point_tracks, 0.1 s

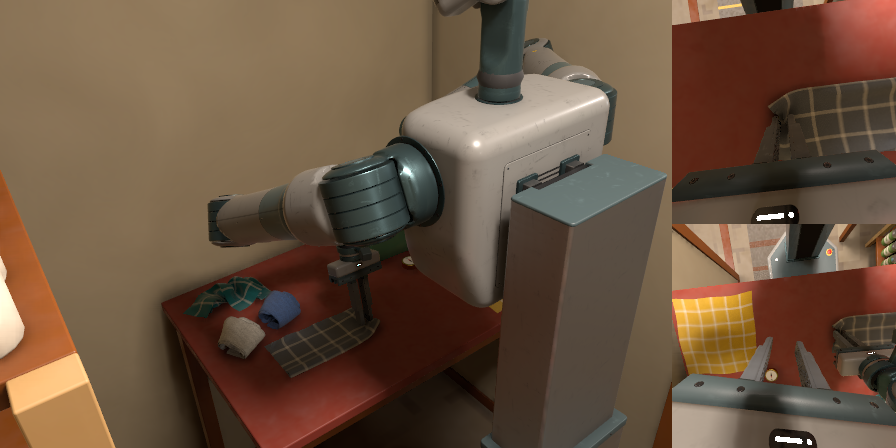R 229 19 1467, 15 91 39, -94 25 -23, 42. L 73 239 1498, 19 95 26, -83 30 -47, 15. Base. Camera 980, -7 -86 -50
0: (422.8, 185.4, 1.420)
1: (438.4, 227.3, 1.474)
2: (415.8, 233.8, 1.460)
10: (355.2, 273.6, 1.467)
11: (358.2, 319.8, 1.490)
12: (369.3, 314.7, 1.506)
base: (0.000, 0.000, 0.000)

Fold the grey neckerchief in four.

0: (422.8, 185.4, 1.420)
1: (438.4, 227.3, 1.474)
2: (415.8, 233.7, 1.460)
10: (354.0, 274.6, 1.465)
11: (357.6, 320.6, 1.489)
12: (367.7, 315.9, 1.504)
